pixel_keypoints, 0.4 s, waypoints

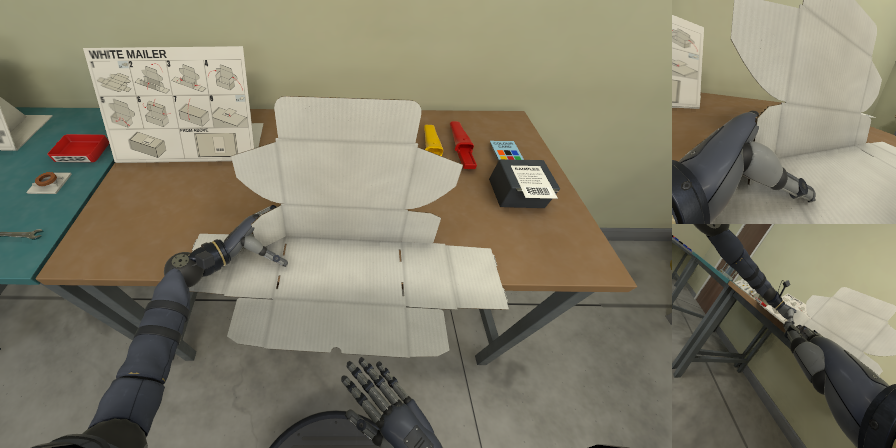R 65 357 592, -42 10 90, -51 -85 -15, 30, tips 55 104 74, 27 143 97, 4 153 101, -18 145 98, -39 121 88. L -119 32 725, 88 21 43, -12 96 -24, 96, tips 26 12 123, 21 -105 124, 4 -106 125, -12 -107 122, -28 -105 102. Base. Head 0 52. Camera 1419, 0 -62 -79

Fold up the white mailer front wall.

R562773550532750540521724544t500500500i500500500m500499501r500500500l500502497 L400511511447560518454492510t462511489i503498499m500500500r500500499l500500500 B500500500 E501499
